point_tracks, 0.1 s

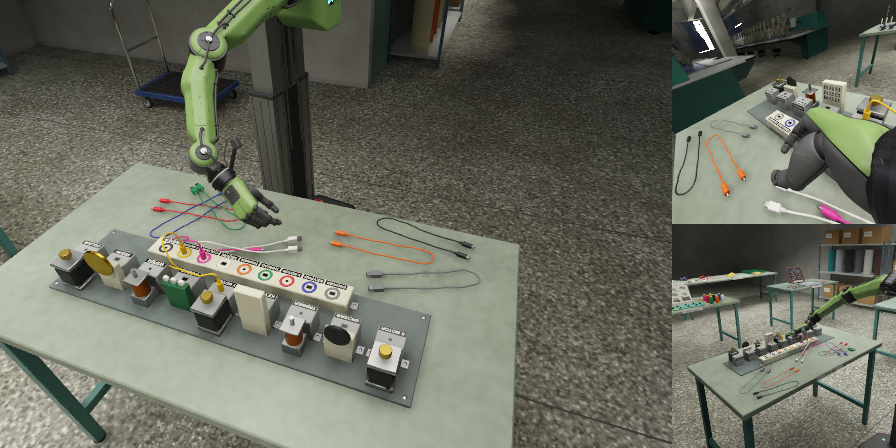R -151 -21 1034, 68 38 62, 24 69 -68, 17, tips 15 24 124, 15 68 125, 6 44 74, -10 41 66. Base. Camera 796, -1 -75 -66
0: (234.9, 194.2, 0.959)
1: (273.7, 209.7, 1.047)
2: (275.8, 219.6, 1.021)
3: (0.015, 0.024, 0.124)
4: (0.015, 0.068, 0.125)
5: (0.006, 0.044, 0.074)
6: (-0.010, 0.041, 0.066)
base: (0.000, 0.000, 0.000)

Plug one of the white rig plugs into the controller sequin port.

0: (235.1, 195.8, 0.962)
1: (273.8, 211.0, 1.049)
2: (275.9, 221.0, 1.024)
4: (0.015, 0.069, 0.125)
